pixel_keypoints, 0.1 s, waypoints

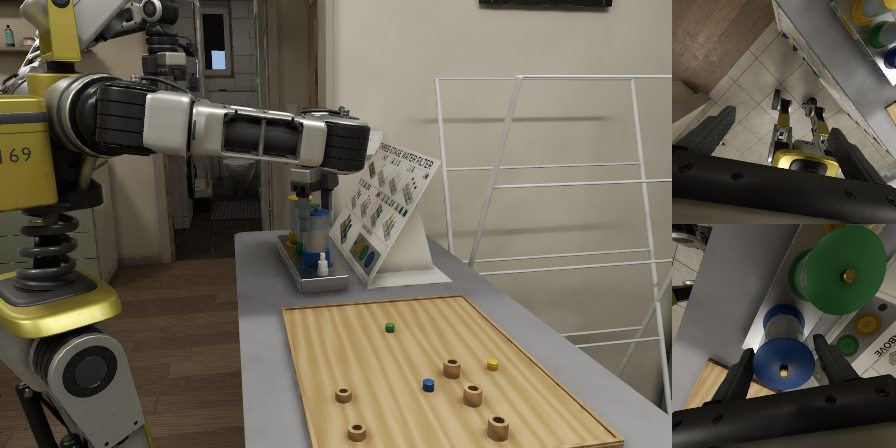R -43 -4 1144, 0 97 25, 54 -21 81, 68. L -380 -259 1210, 0 97 25, 71 18 -68, 110. Base. Camera 414, 0 -97 -25

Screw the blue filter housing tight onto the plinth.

R478412499481503494477488505 L328245500 B500500500
